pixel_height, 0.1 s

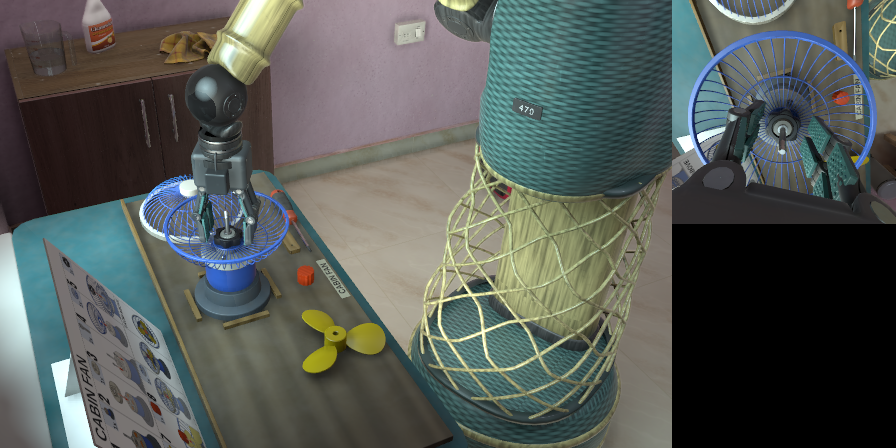R -159 707 950, 0 100 1, 100 0 -9, 58. Camera 864, 1 59 81, 100 -2 0

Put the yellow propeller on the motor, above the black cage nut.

R226208192500494500500
